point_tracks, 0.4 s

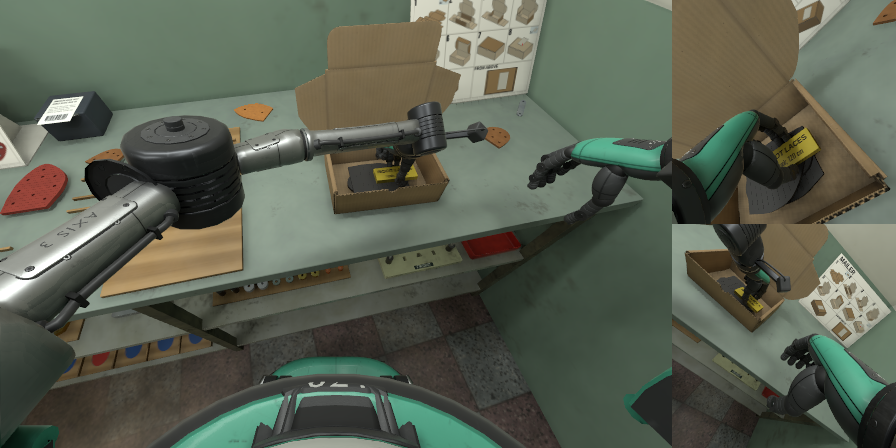R 359 -42 419, 0 55 83, -30 -80 52, 60, tips 15 9 124, 21 85 126, 4 84 125, -13 85 122, -27 87 109. L 144 -128 614, 0 54 84, 10 84 -54, 35, tips 15 -20 124, 23 -70 126, 6 -69 125, -10 -42 56, -22 -42 51. Base. Head 0 50. Camera 477, 0 -55 -84
0: (622.5, 136.5, 0.319)
1: (573.0, 216.5, 0.398)
2: (536.2, 180.2, 0.440)
3: (0.015, 0.009, 0.124)
4: (0.021, 0.085, 0.126)
5: (0.004, 0.084, 0.125)
6: (-0.013, 0.085, 0.122)
7: (-0.027, 0.087, 0.109)
10: (406.8, 126.8, 0.513)
11: (397.4, 178.0, 0.599)
12: (392.3, 161.5, 0.628)
13: (0.015, -0.020, 0.124)
14: (0.023, -0.070, 0.126)
15: (0.006, -0.069, 0.125)
16: (-0.010, -0.042, 0.056)
17: (-0.022, -0.042, 0.051)
base: (0.000, 0.000, 0.000)
head: (0.000, 0.878)

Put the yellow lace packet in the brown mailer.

0: (622.4, 136.6, 0.319)
1: (572.9, 216.6, 0.398)
2: (536.1, 180.2, 0.440)
3: (0.015, 0.010, 0.124)
4: (0.020, 0.084, 0.126)
5: (0.004, 0.085, 0.125)
10: (406.3, 127.1, 0.513)
11: (397.3, 179.0, 0.599)
12: (391.6, 160.9, 0.631)
13: (0.015, -0.017, 0.124)
14: (0.024, -0.073, 0.125)
15: (0.006, -0.072, 0.125)
16: (-0.011, -0.042, 0.056)
17: (-0.021, -0.041, 0.052)
head: (-0.001, 0.877)
